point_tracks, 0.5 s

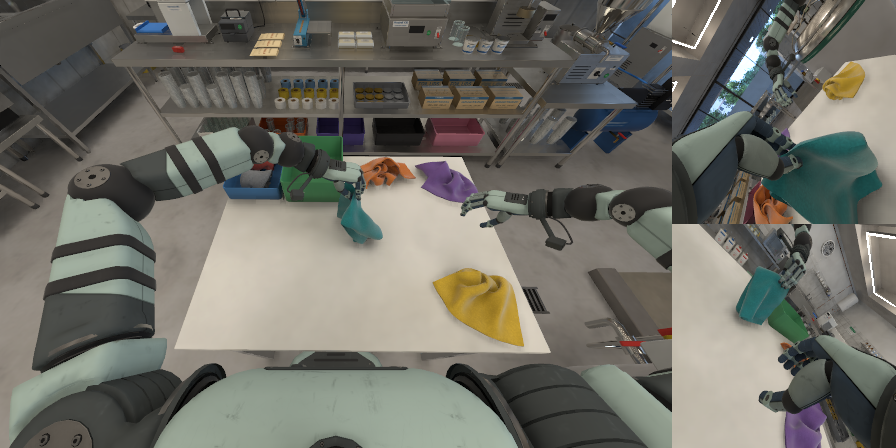R 361 -15 584, -23 41 88, -82 -57 5, 44, tips 12 11 104, 18 68 105, 4 68 105, -11 68 103. L 52 -72 571, 36 52 77, -93 19 31, 4, tips 12 -25 105, 18 -43 106, 3 -41 107, -10 -39 103. Base. Head 0 56. Camera 1411, 0 -56 -83
0: (517.2, 192.8, 0.478)
1: (484.0, 224.4, 0.582)
2: (462.9, 210.2, 0.585)
3: (0.012, 0.011, 0.104)
4: (0.018, 0.068, 0.105)
5: (0.004, 0.068, 0.105)
6: (-0.011, 0.068, 0.103)
10: (338.9, 159.8, 0.478)
11: (350.9, 195.8, 0.574)
12: (360.0, 193.6, 0.567)
13: (0.012, -0.025, 0.105)
14: (0.018, -0.043, 0.106)
15: (0.003, -0.041, 0.107)
16: (-0.010, -0.039, 0.103)
base: (0.000, 0.000, 0.000)
head: (0.000, 0.978)

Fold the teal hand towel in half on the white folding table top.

0: (517.2, 192.8, 0.478)
1: (484.0, 224.4, 0.582)
2: (463.0, 210.2, 0.586)
5: (0.003, 0.067, 0.105)
6: (-0.011, 0.068, 0.102)
10: (327.7, 163.8, 0.488)
11: (344.0, 198.0, 0.582)
12: (351.3, 196.0, 0.575)
13: (0.016, -0.056, 0.091)
14: (0.016, -0.022, 0.095)
15: (0.004, -0.029, 0.100)
16: (-0.010, -0.038, 0.102)
